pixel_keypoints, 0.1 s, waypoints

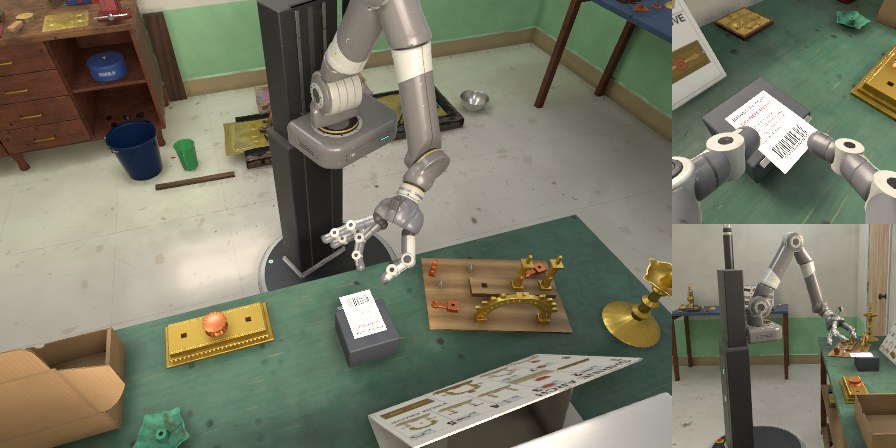R 87 100 1011, -45 89 -9, -84 -39 38, 39, tips 0 -33 176, 30 124 157, 0 30 178, -30 125 157. Base. Camera 960, -1 -69 -72

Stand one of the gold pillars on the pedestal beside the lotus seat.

R581483506574562505550549501t500500500i500500500m500500500r500500500
